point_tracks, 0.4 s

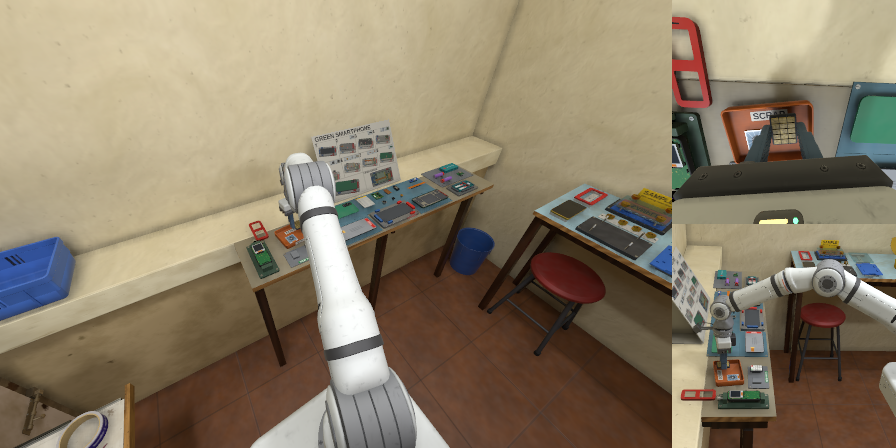R -151 -4 1031, 0 76 65, 79 -40 47, 36. Camera 712, 0 -76 -65
0: (293.4, 196.8, 0.953)
1: (290.4, 224.9, 1.018)
2: (302.7, 219.2, 1.044)

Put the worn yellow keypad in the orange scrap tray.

0: (293.8, 200.2, 0.963)
1: (291.6, 227.4, 1.029)
2: (302.2, 222.4, 1.052)
